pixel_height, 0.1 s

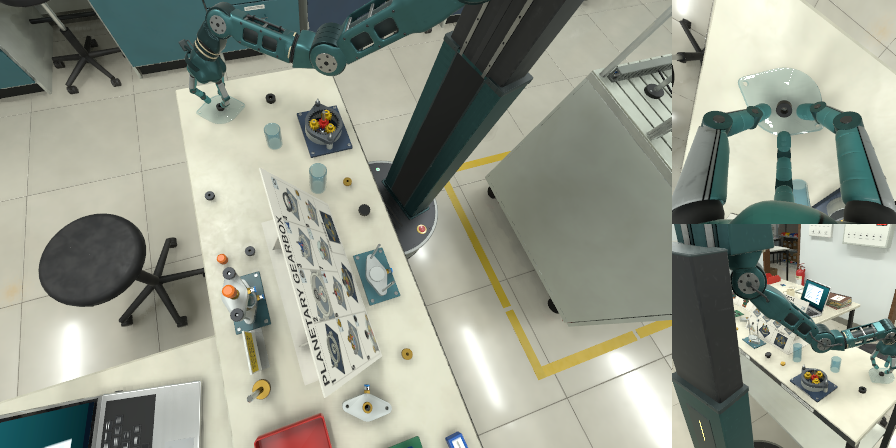R -319 737 695, -5 100 0, 96 5 29, 36, tips 0 -26 153, 23 13 152, -23 13 153. Base. Camera 787, 6 93 37, 100 -6 0

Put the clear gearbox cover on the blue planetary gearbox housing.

R217102027500500494499t500501500i500500500m500500500 B500500500
